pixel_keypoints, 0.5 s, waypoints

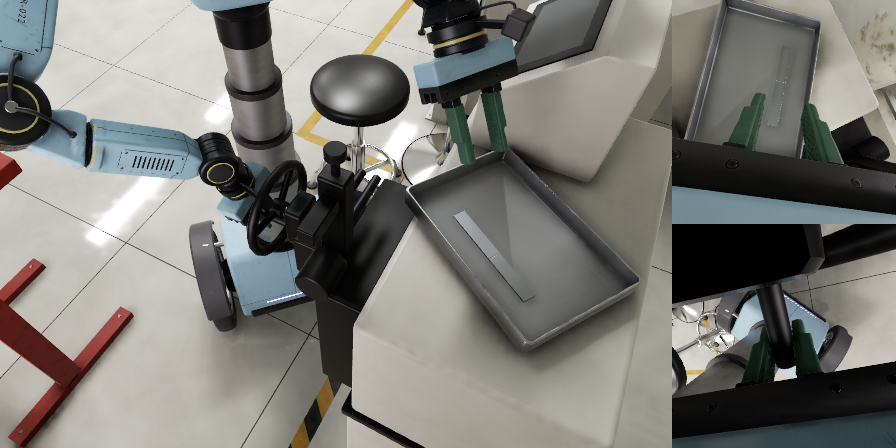R -137 -14 1039, 32 46 83, -45 84 -29, 18. L 184 -95 638, 29 91 30, -89 37 -26, 38. Camera 964, -2 -59 -81

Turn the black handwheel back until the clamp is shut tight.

R414362458447408461439427463 L624240500626396500663374500
